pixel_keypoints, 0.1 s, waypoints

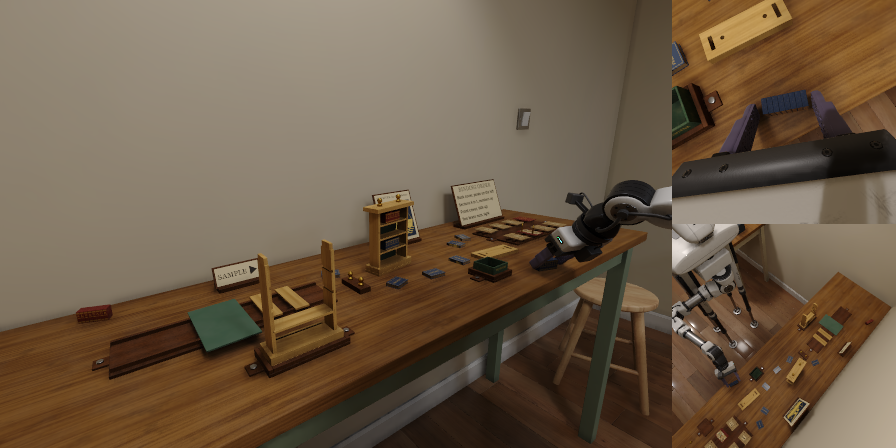R 504 88 784, -13 57 81, 97 -11 23, 64. Base. Camera 1142, -4 -97 -25

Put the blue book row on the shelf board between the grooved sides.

R746517507694560507723553506 B500499500
